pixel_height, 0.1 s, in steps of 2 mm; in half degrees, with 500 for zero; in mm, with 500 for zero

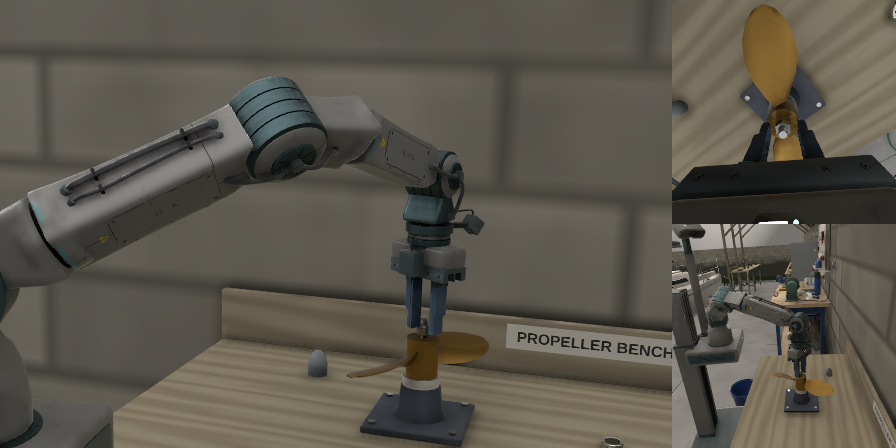R 142 361 1274, -1 100 0, 63 0 -78, 35. Camera 1337, 0 17 99, 100 -3 0

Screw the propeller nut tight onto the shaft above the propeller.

R423324486500500500500
